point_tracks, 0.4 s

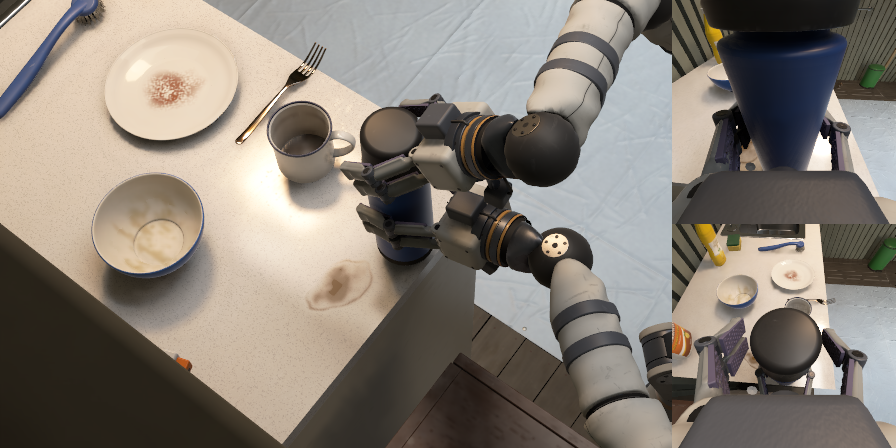R 54 -90 1121, -59 -9 80, 56 -76 33, 94. L 67 -36 1230, -77 -33 55, 56 -76 34, 72. Camera 1204, -10 -46 -88
0: (458.7, 145.2, 1.025)
1: (355.2, 180.1, 1.102)
2: (411.5, 105.2, 1.140)
10: (473.9, 225.2, 1.165)
11: (410.6, 164.9, 1.246)
12: (369.7, 221.8, 1.215)

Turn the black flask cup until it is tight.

0: (468.8, 91.2, 1.052)
1: (395.4, 191.8, 1.090)
2: (373.3, 106.9, 1.144)
10: (473.9, 225.1, 1.164)
11: (408.4, 167.8, 1.244)
12: (371.9, 218.8, 1.216)
